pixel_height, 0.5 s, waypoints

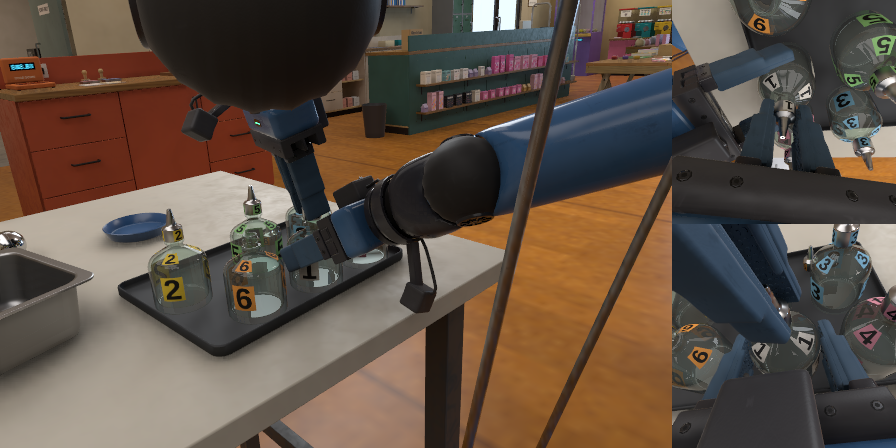R -36 232 560, -64 49 59, 68 0 73, 64. L -39 177 562, 23 97 11, -45 0 89, 21. Base. Camera 282, -2 34 94, 100 5 0

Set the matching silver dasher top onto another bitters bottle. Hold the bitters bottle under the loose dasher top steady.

R315246050500500499490 L309203104501601500479 B501500500
